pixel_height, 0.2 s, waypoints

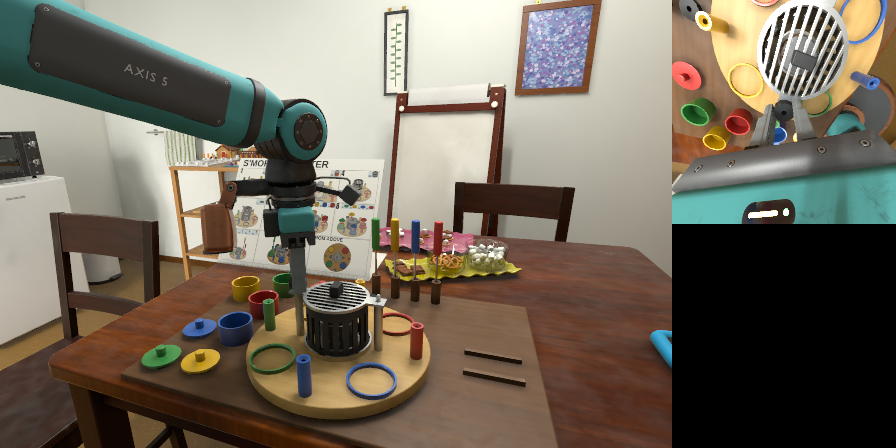R -64 235 531, 0 100 0, 19 0 -98, 24. Camera 359, -1 27 96, 100 3 0

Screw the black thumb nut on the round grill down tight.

R297279124500517500494
